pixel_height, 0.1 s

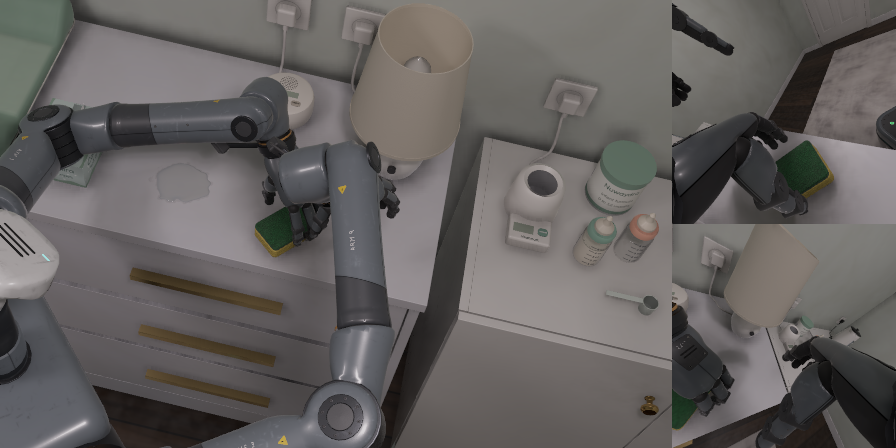R 154 1204 803, 0 100 0, 84 0 55, 96, tips 17 -13 122, 29 106 124, 6 107 125, -18 107 121. L 63 1352 883, 1 100 0, -63 0 78, 79, tips 17 1 123, 28 -94 125, 6 -95 125, -17 -95 121. Camera 1410, 9 84 54, 99 -11 0

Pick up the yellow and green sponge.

R348211207 L284224034500500500499t499500500i500500500m500500500r500500500
